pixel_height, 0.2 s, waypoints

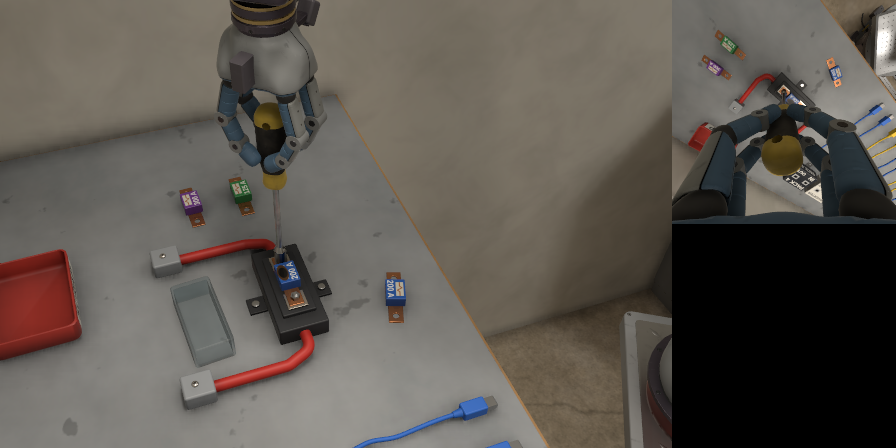R -66 502 624, 0 100 0, 89 0 -45, 5, tips 19 -10 145, 18 11 146, -18 8 144, -18 -13 145. Base. Camera 715, 0 70 71, 100 0 0

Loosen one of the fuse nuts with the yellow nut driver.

R272148213500500500499t500498501i500498500m500501501r500501500 B500500500
